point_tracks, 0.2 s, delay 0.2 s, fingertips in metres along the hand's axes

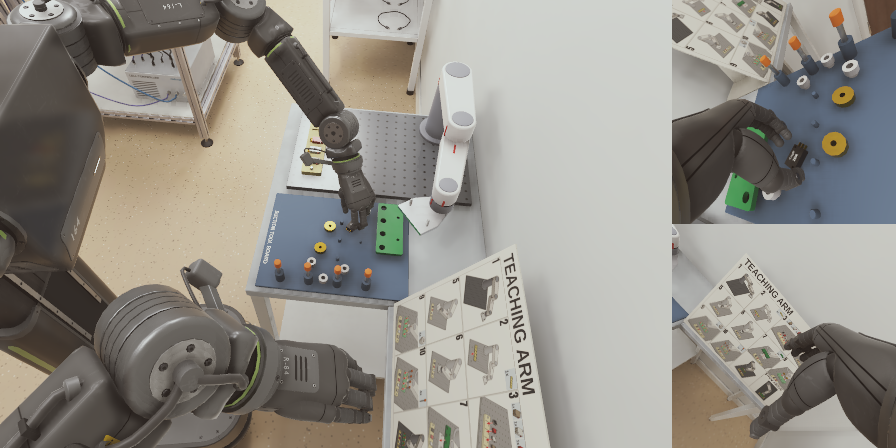R -23 166 435, -3 57 82, 100 -4 6, 81, tips 13 -10 103, 18 89 104, 3 90 105, -11 90 102, -24 88 86. L 32 -14 943, -4 57 82, -45 -74 49, 34, tips 12 -16 104, 19 -63 105, 5 -63 105, -8 -34 55, -18 -33 50. Base. Camera 807, 2 -57 -82
0: (310.4, 346.1, 0.336)
1: (263.7, 387.9, 0.432)
2: (361.6, 381.4, 0.438)
3 thumb: (0.013, -0.010, 0.103)
4 index: (0.018, 0.089, 0.104)
5 middle: (0.003, 0.090, 0.105)
6 ring: (-0.011, 0.090, 0.102)
7 little: (-0.024, 0.088, 0.086)
10: (353.3, 181.7, 0.845)
11: (343.9, 207.7, 0.957)
12: (355.2, 225.7, 0.930)
13 thumb: (0.012, -0.016, 0.104)
14 index: (0.019, -0.063, 0.105)
15 middle: (0.005, -0.063, 0.105)
16 ring: (-0.008, -0.034, 0.055)
17 little: (-0.018, -0.033, 0.050)
base: (0.000, 0.000, 0.000)

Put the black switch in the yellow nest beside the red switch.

0: (310.4, 345.6, 0.336)
1: (263.7, 387.4, 0.432)
2: (361.5, 380.9, 0.438)
10: (354.8, 184.4, 0.841)
11: (345.1, 210.3, 0.953)
12: (356.9, 228.2, 0.926)
15 middle: (0.005, -0.062, 0.105)
16 ring: (-0.008, -0.034, 0.056)
17 little: (-0.018, -0.033, 0.049)
